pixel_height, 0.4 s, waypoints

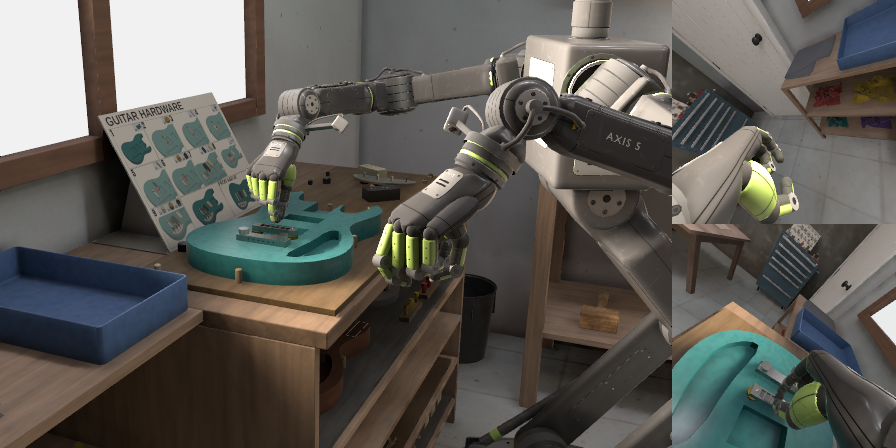R -106 398 1364, -2 100 -4, -45 -5 -89, 0, tips 15 36 124, 16 56 126, 7 45 63, -10 43 56, -22 42 51. L 99 310 781, 0 100 0, 92 0 38, 11, tips 17 -28 106, 17 -65 108, 7 -44 74, -10 -40 66, -21 -39 59. Base. Camera 496, 0 29 96, 100 -1 0

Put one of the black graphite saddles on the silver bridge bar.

R276215095500500500500t501512496i502488496m500500500r500500500l501499501 L421286185500501500500t500500500i501500500m500500500l499500500 B500500500
